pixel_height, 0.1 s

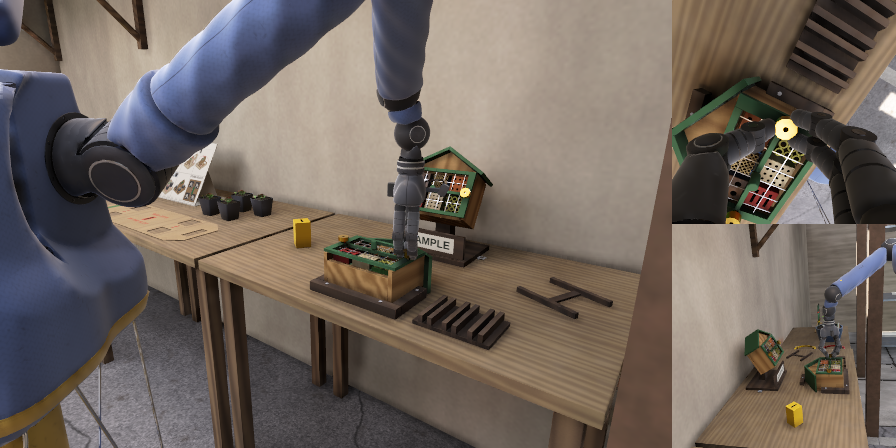R 163 347 972, 0 100 0, -29 0 -96, 14, tips 0 -20 176, 15 17 177, -15 16 177. Base. Camera 480, 0 28 96, 100 1 0

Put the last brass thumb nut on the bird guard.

R407248132500548500486t500514495i500487495m500491497 B500500500
